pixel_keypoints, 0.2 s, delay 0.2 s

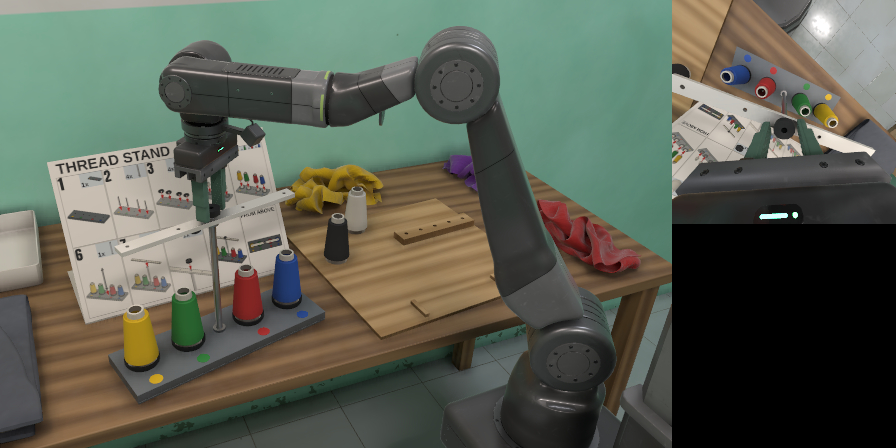R -201 -26 1061, -3 87 49, -38 45 -81, 37. Base. Camera 777, 3 -87 -50

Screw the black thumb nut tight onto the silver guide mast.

R370371500378470486371478515 B500500500
